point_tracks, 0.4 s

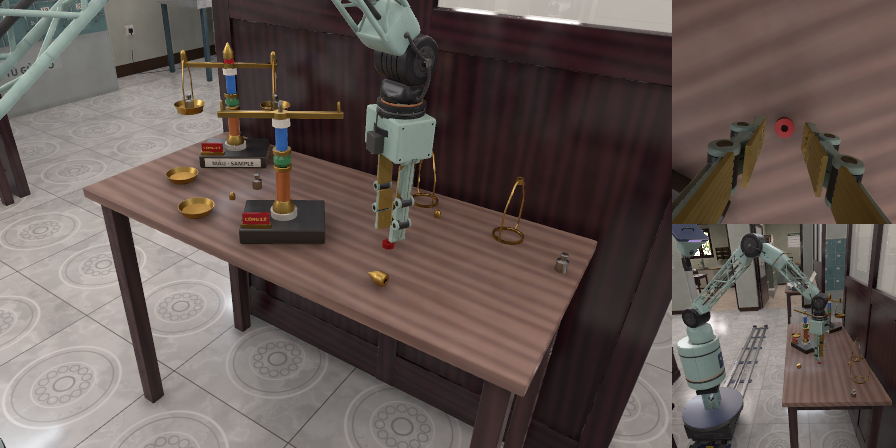R 112 -1 1102, -3 86 51, 44 47 -77, 44. Base. Camera 1365, 2 -86 -50
0: (394.2, 169.8, 1.042)
1: (381.5, 215.6, 1.127)
2: (397.5, 230.1, 1.078)
base: (0.000, 0.000, 0.000)

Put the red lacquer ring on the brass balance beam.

0: (393.9, 171.6, 1.043)
1: (381.4, 217.5, 1.128)
2: (397.5, 231.9, 1.079)
